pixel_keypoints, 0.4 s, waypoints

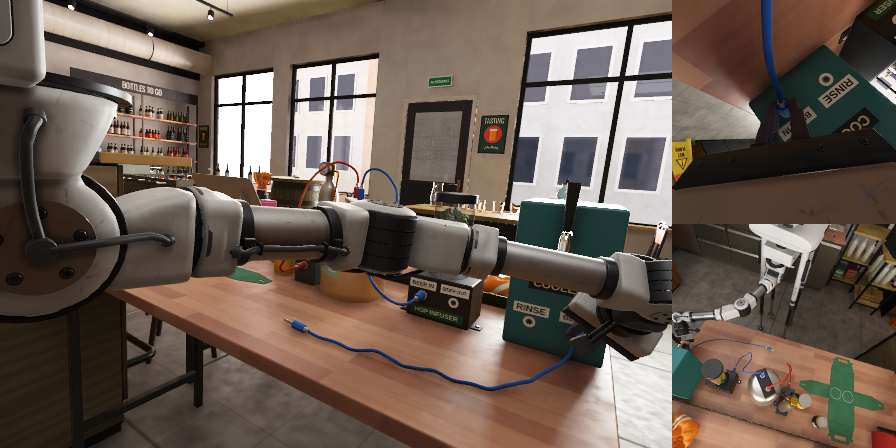R 430 199 650, 8 51 85, -69 -59 42, 16. Camera 327, 6 -99 -15

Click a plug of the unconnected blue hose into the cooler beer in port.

R775632535744665537733654526
